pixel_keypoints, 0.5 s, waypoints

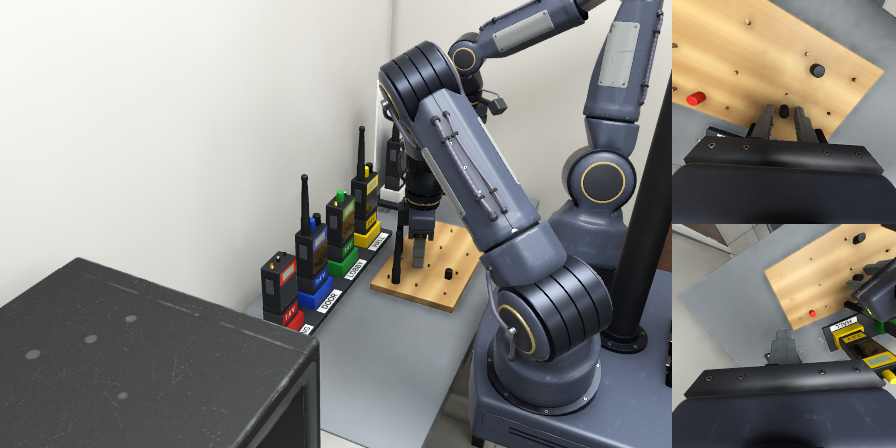R 250 -133 1361, -1 85 52, -74 34 -58, 0. L 163 64 1297, -1 86 52, -12 51 -85, 30. Base. Camera 763, 1 -86 -52

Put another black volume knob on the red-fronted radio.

R625322500623400501615407499 L585473503580555513580546493 B500500500
